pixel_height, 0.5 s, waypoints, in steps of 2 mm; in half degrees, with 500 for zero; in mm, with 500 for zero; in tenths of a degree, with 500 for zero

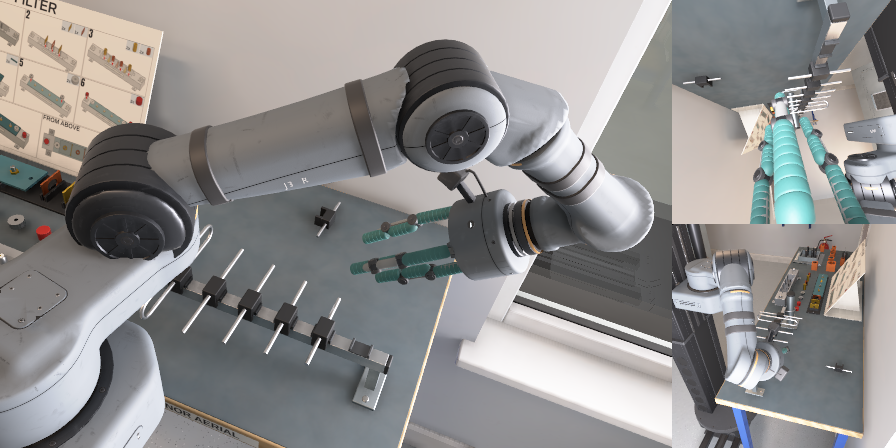R 116 562 522, -71 64 27, 5 44 -90, 50. Base. Camera 1586, 8 69 72, 99 -11 0

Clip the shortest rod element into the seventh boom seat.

R364233504439560497500 B500500500
